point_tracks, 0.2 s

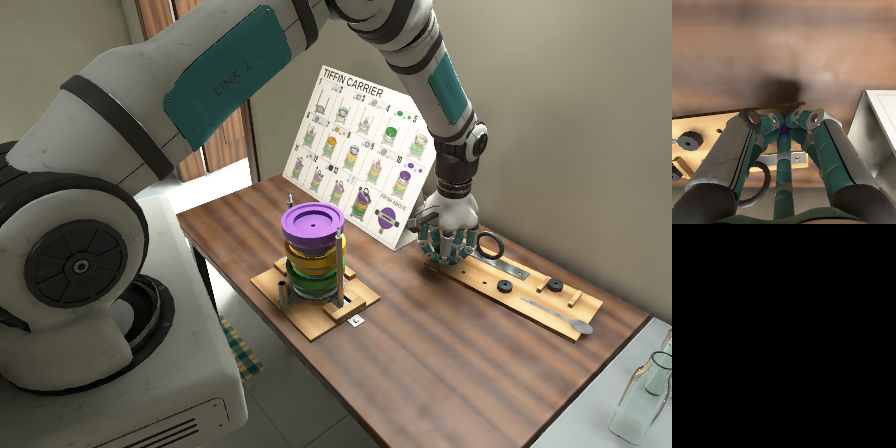R 214 63 942, 3 82 57, 26 -56 79, 13, tips 0 -14 146, 15 -4 146, 9 12 146, -8 12 146, -13 -4 146. Base. Camera 1384, -3 -82 -57
0: (450.5, 203.5, 0.873)
1: (443.0, 260.1, 0.929)
2: (444.4, 249.8, 0.955)
3: (0.000, -0.014, 0.146)
4: (0.015, -0.004, 0.146)
5: (0.009, 0.012, 0.146)
6: (-0.008, 0.012, 0.146)
7: (-0.013, -0.004, 0.146)
base: (0.000, 0.000, 0.000)

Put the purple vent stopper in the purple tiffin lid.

0: (449.1, 192.8, 0.859)
1: (441.9, 248.9, 0.920)
2: (442.8, 242.7, 0.936)
3: (0.000, -0.010, 0.144)
4: (0.009, -0.003, 0.143)
5: (0.005, 0.007, 0.143)
6: (-0.005, 0.007, 0.143)
7: (-0.008, -0.003, 0.143)
